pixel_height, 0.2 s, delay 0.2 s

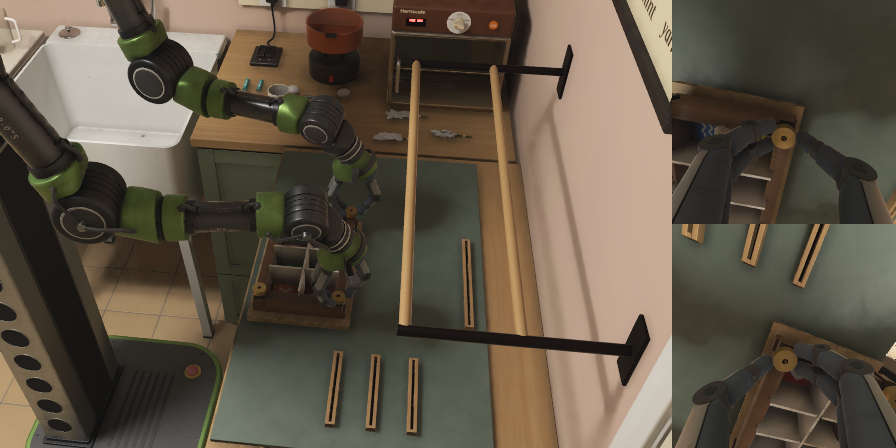R 13 1006 857, -4 100 -1, -94 -5 -35, 21, tips 0 -20 145, 12 19 146, -12 18 146. L 40 1005 1096, -4 100 0, 100 4 -2, 21, tips 0 21 145, 12 -17 147, -12 -18 146. Base. Camera 1091, 0 69 72, 100 -1 0

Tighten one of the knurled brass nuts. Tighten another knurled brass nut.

R337290091500385500504t500498499i500502500m500503500 L350205091500386500503t500500500i500497500m500498500 B500500500
